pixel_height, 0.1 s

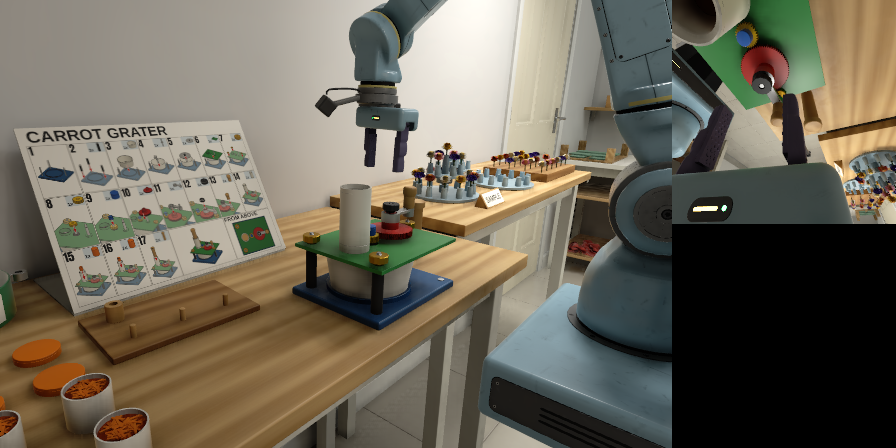R 63 108 768, -3 100 -2, -63 0 78, 55. Camera 328, 0 28 96, 100 -2 0

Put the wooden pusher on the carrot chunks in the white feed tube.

R386160210496500504500
